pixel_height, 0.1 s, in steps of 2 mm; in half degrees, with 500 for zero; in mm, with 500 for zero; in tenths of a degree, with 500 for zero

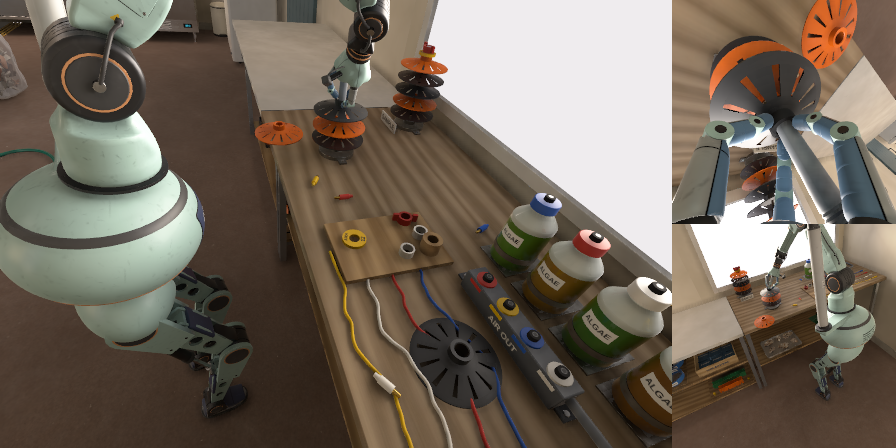R 55 349 902, -13 87 48, -23 -49 84, 26, tips 0 -22 146, 17 10 145, -18 11 145. Base. Camera 1324, 7 67 74, 99 -10 0

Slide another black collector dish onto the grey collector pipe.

R342096487500500500500t500499500i501500500m499500500 B500500500
